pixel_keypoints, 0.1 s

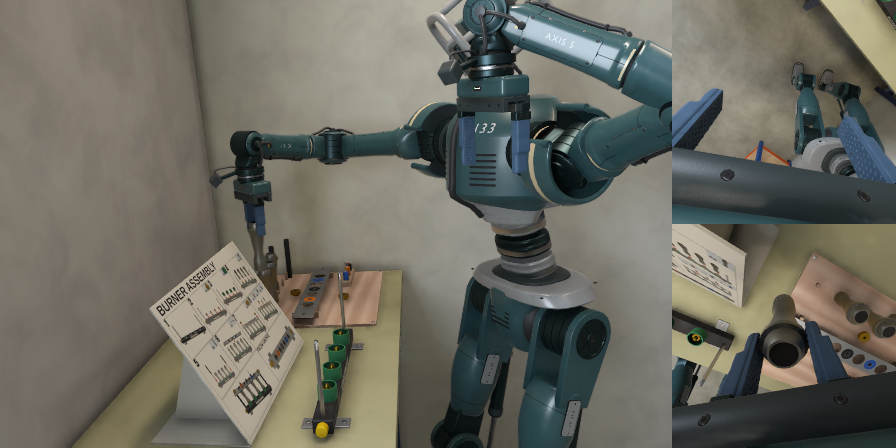R -195 12 1482, 8 97 24, -55 -16 82, 40. L 232 -94 897, 8 97 23, -39 -18 90, 110. Base. Camera 615, -8 -97 -24

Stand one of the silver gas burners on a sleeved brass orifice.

R416414475425491478417486474 L653280500
